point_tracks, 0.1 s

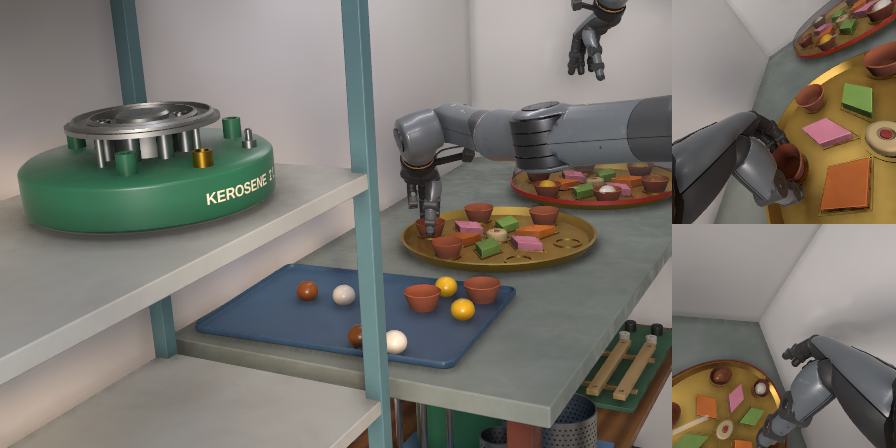R 538 -325 2088, 7 96 27, -18 -25 95, 96, tips 17 -13 122, 29 106 123, 6 107 125, -18 107 121. L 178 -3 1851, 6 96 29, -9 29 -95, 55, tips 17 -9 124, 27 -80 124, 6 -80 125, -13 -41 60. Base. Camera 568, -7 -96 -29
0: (587.1, 13.2, 2.056)
1: (599.1, 73.4, 2.033)
2: (575.8, 67.7, 2.144)
3: (0.017, -0.013, 0.122)
4: (0.029, 0.106, 0.123)
5: (0.006, 0.107, 0.125)
6: (-0.018, 0.107, 0.121)
10: (427.0, 159.7, 1.817)
11: (429.3, 227.4, 1.815)
12: (429.1, 216.0, 1.886)
13: (0.017, -0.009, 0.124)
14: (0.027, -0.080, 0.124)
15: (0.006, -0.080, 0.125)
16: (-0.013, -0.041, 0.060)
base: (0.000, 0.000, 0.000)

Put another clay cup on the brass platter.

0: (587.2, 13.1, 2.056)
1: (599.1, 73.4, 2.033)
2: (575.8, 67.6, 2.143)
10: (426.5, 154.6, 1.812)
11: (428.8, 223.4, 1.805)
12: (428.5, 210.4, 1.888)
13: (0.017, -0.004, 0.124)
14: (0.028, -0.088, 0.124)
15: (0.006, -0.088, 0.125)
16: (-0.013, -0.040, 0.065)
